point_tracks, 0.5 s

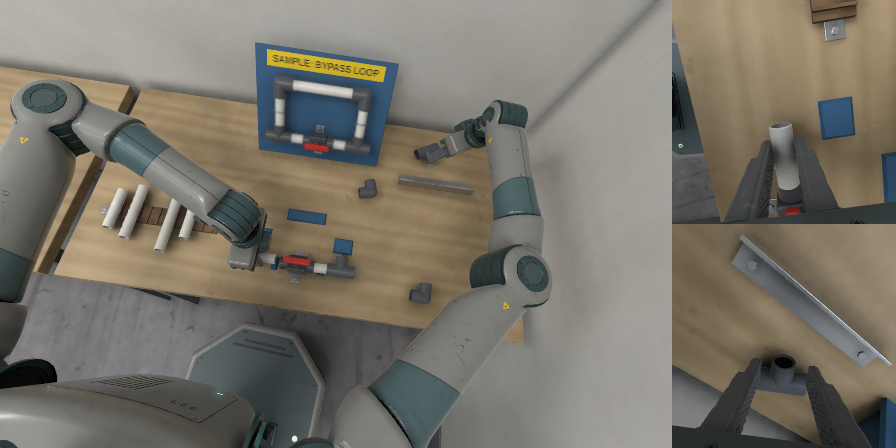R 304 -198 914, -19 8 98, -92 35 -20, 52. L -193 81 790, -6 37 93, 14 -92 38, 24. Base. Camera 819, 6 -37 -93
0: (463.8, 141.1, 0.797)
1: (450.0, 151.0, 0.922)
2: (428.9, 158.6, 0.907)
10: (249.3, 240.1, 0.679)
11: (260.3, 247.2, 0.799)
12: (256.3, 263.9, 0.782)
base: (0.000, 0.000, 0.000)

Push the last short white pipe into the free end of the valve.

0: (463.4, 141.1, 0.797)
1: (449.8, 151.1, 0.922)
2: (428.7, 158.7, 0.907)
10: (252.1, 243.8, 0.698)
11: (261.3, 254.4, 0.813)
12: (259.6, 261.9, 0.806)
